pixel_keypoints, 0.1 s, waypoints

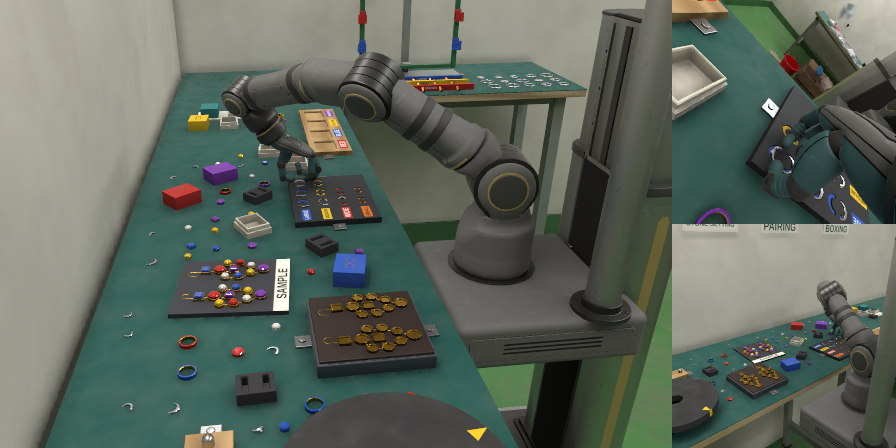R -75 -85 1282, 0 90 45, 100 -3 7, 11, tips 14 22 91, 15 54 92, 5 37 57. Base. Camera 504, 0 -90 -45

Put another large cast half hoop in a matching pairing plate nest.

R462355500455438500473438500t500498500i500503500m500500500 B500501500
